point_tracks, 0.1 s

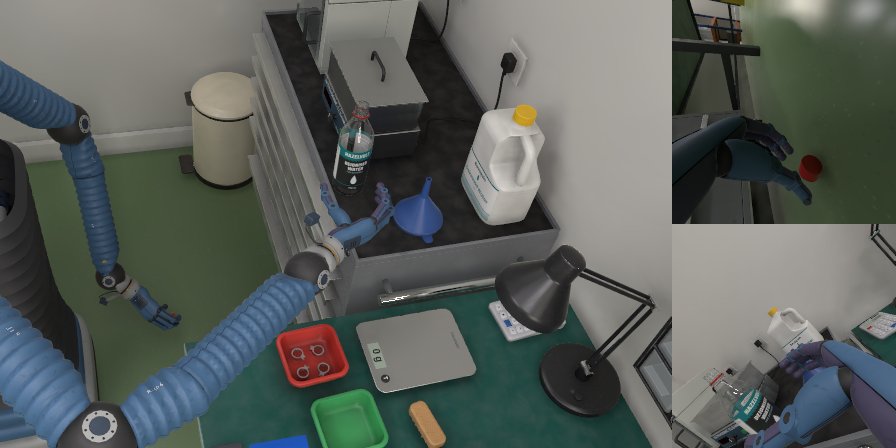R 34 -71 1580, -5 -75 66, 99 4 12, 100, tips 15 -16 141, 23 99 143, 6 99 142, -10 100 137. L -530 285 2415, 48 25 84, -54 -67 51, 51, tips 15 -8 144, 23 -75 142, 6 -75 142, -10 -76 138. Camera 2100, 12 -66 -74
0: (355.4, 232.9, 1.501)
1: (322.3, 187.6, 1.573)
2: (379.9, 190.0, 1.587)
3: (0.015, -0.016, 0.141)
4: (0.023, 0.099, 0.143)
5: (0.006, 0.099, 0.142)
6: (-0.010, 0.100, 0.137)
10: (141.1, 307.0, 2.314)
11: (162.5, 304.8, 2.433)
12: (172.3, 321.3, 2.397)
13: (0.015, -0.008, 0.144)
14: (0.023, -0.075, 0.142)
15: (0.006, -0.075, 0.142)
16: (-0.010, -0.076, 0.138)

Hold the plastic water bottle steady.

0: (355.3, 232.9, 1.501)
1: (322.3, 187.6, 1.573)
2: (379.9, 190.0, 1.587)
3: (0.015, -0.016, 0.142)
5: (0.006, 0.100, 0.142)
10: (142.4, 309.1, 2.332)
11: (164.3, 307.2, 2.450)
12: (173.5, 323.7, 2.413)
13: (0.015, -0.008, 0.143)
15: (0.006, -0.075, 0.143)
